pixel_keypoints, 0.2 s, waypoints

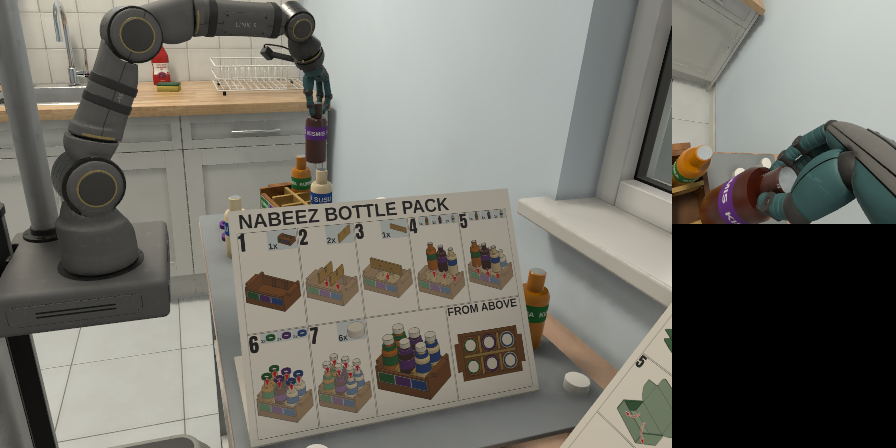R -44 -260 1225, -2 92 39, 48 -33 81, 18, tips 13 22 104, 18 54 105, 3 53 105. Base. Camera 540, 2 -92 -39

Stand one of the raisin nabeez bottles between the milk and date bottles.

R475283531472364535477361525t502518495i499489496m501494497
